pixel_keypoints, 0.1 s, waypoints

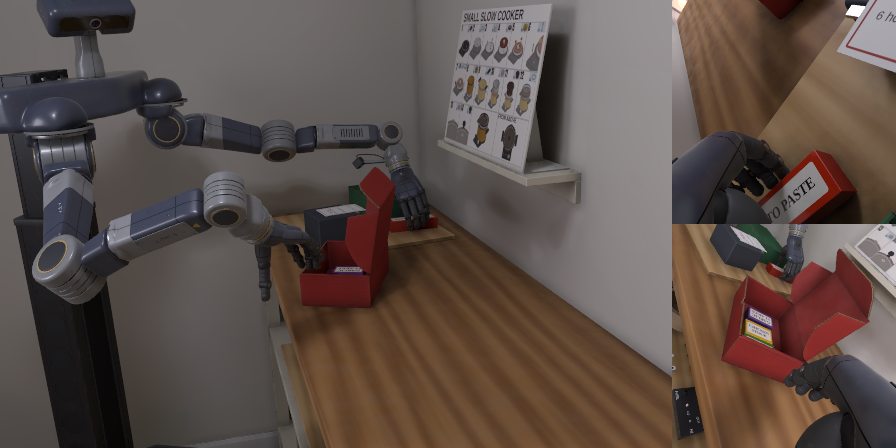R -91 98 1255, 16 90 41, 53 -43 73, 96, tips 15 -12 123, 21 105 124, 4 106 125, -13 107 122, -28 104 102. L 198 -10 1888, 25 87 44, -16 -41 90, 57, tips 15 -11 124, 21 -83 125, 4 -83 125, -13 -84 122, -28 -85 109. Base. Camera 1421, -6 -96 -28

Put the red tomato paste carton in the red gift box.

R436490499431602501466558498t500501500i500500500m500500500r500500500l500499501 L562434500568486498574501502t500498500i500502500m500502500r500503500l500503500 B500500500
